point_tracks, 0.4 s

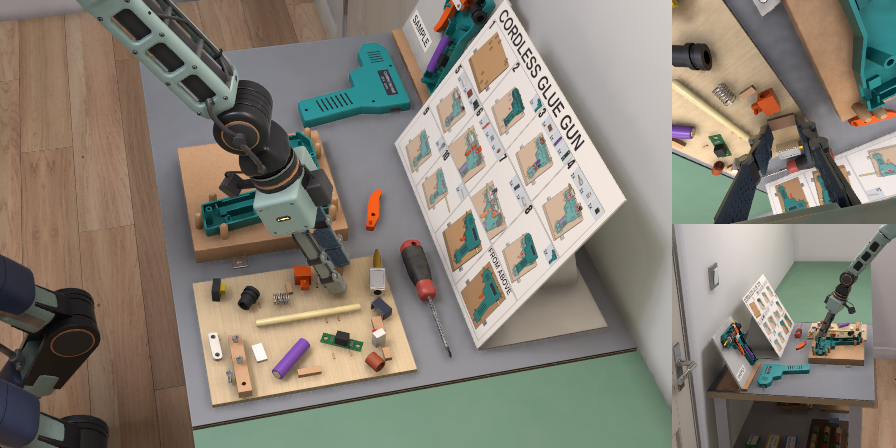R -2 58 1342, 38 65 65, 9 -73 68, 36. Base. Camera 1880, 3 -68 -73
0: (297.8, 207.1, 1.263)
1: (331.7, 281.8, 1.323)
2: (335.7, 250.3, 1.361)
base: (0.000, 0.000, 0.000)

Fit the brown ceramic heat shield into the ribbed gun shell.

0: (298.0, 192.3, 1.244)
1: (332.8, 267.0, 1.305)
2: (336.1, 238.4, 1.340)
